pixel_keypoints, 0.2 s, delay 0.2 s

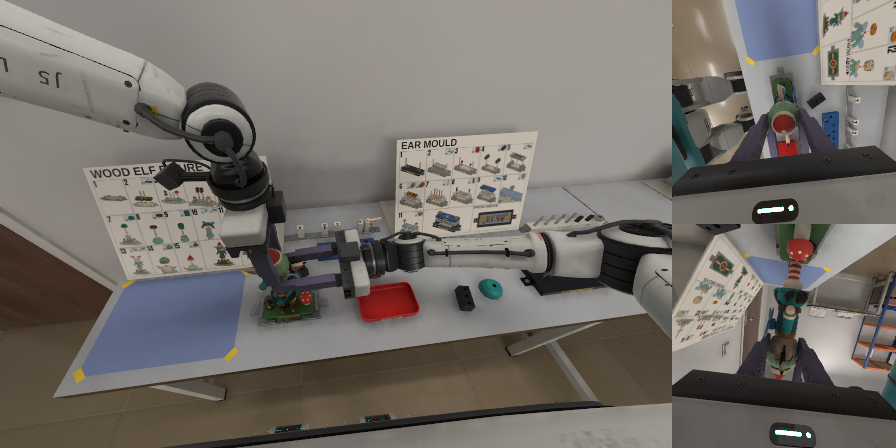R -110 96 441, -99 15 -1, 12 74 -67, 50. L -117 73 416, 0 67 74, -12 -74 67, 58. Base. Head -5 48. Camera 1316, 0 -67 -74

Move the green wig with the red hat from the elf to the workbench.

R503560513445555506444594521 L419490498438534491435582507
